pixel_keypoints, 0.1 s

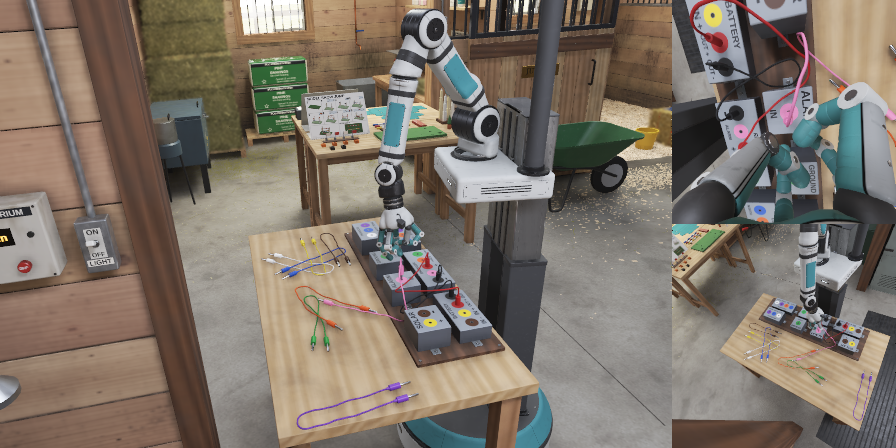R 200 94 1529, 18 96 21, -62 -5 78, 49, tips 0 28 100, 26 -8 108, 20 28 147, -20 28 147, -26 -8 108. Base. Camera 891, -5 -91 -42

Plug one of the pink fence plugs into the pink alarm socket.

R560487491571545502556540496i500500500m500499500r500499500l500500500
